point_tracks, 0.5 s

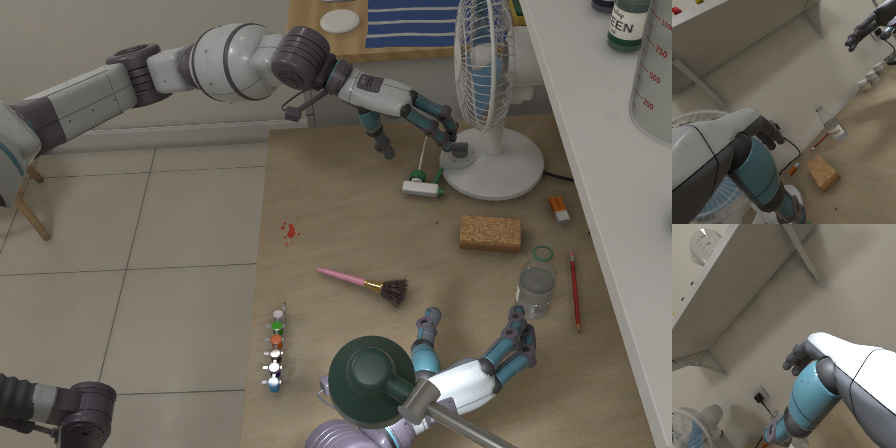R 182 128 968, 34 -62 71, 89 -3 -45, 94, tips 21 1 154, 30 115 154, 6 115 154. L 141 -138 1288, 54 62 57, -77 8 63, 104, tips 21 4 154, 30 -120 155, 6 -120 154. Camera 1062, -7 -67 -74
0: (452.5, 390.3, 0.883)
1: (431.6, 318.2, 0.994)
2: (516.0, 320.9, 0.942)
3: (0.021, 0.001, 0.154)
4: (0.030, 0.115, 0.154)
5: (0.006, 0.115, 0.154)
10: (380.8, 95.6, 1.220)
11: (386.6, 149.6, 1.328)
12: (445.5, 138.9, 1.249)
13: (0.021, 0.004, 0.154)
14: (0.030, -0.120, 0.155)
15: (0.006, -0.120, 0.154)

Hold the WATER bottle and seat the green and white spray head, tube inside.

0: (514.8, 365.6, 0.944)
1: (473.1, 308.7, 1.058)
2: (555.7, 305.5, 1.027)
3: (0.022, 0.000, 0.154)
10: (404.6, 116.8, 1.213)
11: (395.3, 151.0, 1.341)
12: (458.5, 158.2, 1.278)
